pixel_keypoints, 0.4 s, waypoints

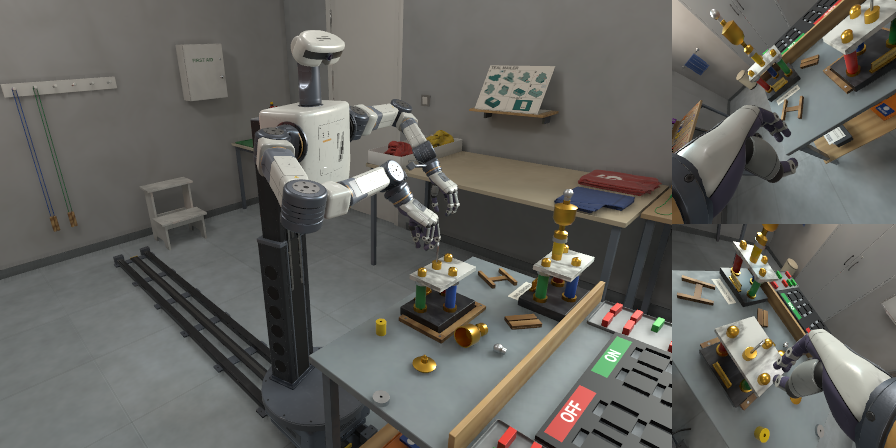R 245 57 1221, 3 92 38, 93 12 -36, 8, tips 15 34 125, 24 55 127, 7 59 125, -9 40 64, -21 39 58. L 389 -49 1576, 3 92 38, -68 -26 69, 35, tips 15 -22 124, 24 -72 125, 6 -72 126, -10 -40 66, -21 -39 60. Base. Camera 775, -3 -92 -38

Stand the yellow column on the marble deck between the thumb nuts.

R555533491544589495566593488t500485500i499520498m500516500r499500501l500500501 L607431500598475502612482498t500501500i500500500m500500500r500500500l500500500 B500500500
